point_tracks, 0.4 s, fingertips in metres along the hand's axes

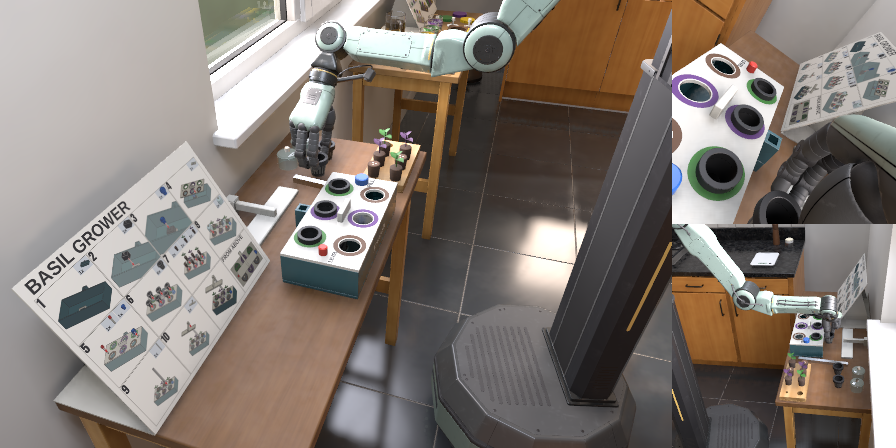R -43 -156 1210, 0 80 60, -44 54 -72, 42, tips 20 25 148, 30 86 150, 8 86 150, -13 49 71. Base. Camera 730, -1 -80 -60
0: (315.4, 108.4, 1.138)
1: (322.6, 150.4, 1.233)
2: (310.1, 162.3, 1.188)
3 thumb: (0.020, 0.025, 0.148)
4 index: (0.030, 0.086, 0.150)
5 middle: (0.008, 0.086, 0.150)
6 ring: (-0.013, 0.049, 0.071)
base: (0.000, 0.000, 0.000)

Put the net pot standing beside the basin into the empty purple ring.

0: (330.0, 100.3, 1.061)
1: (335.0, 147.1, 1.151)
2: (326.4, 156.9, 1.116)
3 thumb: (0.021, 0.034, 0.147)
4 index: (0.030, 0.082, 0.149)
5 middle: (0.008, 0.080, 0.148)
6 ring: (-0.013, 0.050, 0.068)
